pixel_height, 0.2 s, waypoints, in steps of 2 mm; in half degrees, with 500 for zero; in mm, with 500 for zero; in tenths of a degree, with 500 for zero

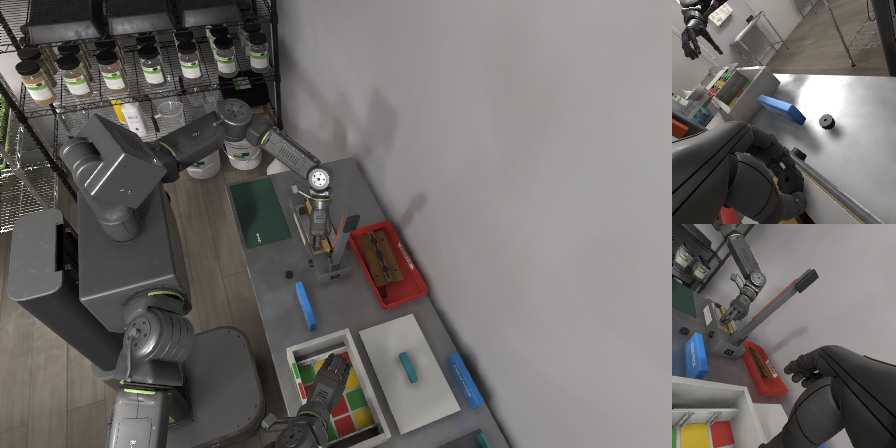R 42 937 266, 17 89 42, 34 -45 83, 81, tips 13 -11 103, 18 89 104, 3 89 105, -11 90 102, -24 88 86. L 6 1045 713, 0 100 1, -1 -1 100, 24, tips 14 -22 104, 20 -58 105, 5 -59 105, -9 -35 47, -18 -35 42. Base. Camera 1978, 5 80 59, 100 -7 0

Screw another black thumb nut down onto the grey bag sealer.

R325377521500500500500t500500500i500500500m500500500r500500500l500500500 L313238467499434499503t499503500i500499500m500499500r500501502l500500502
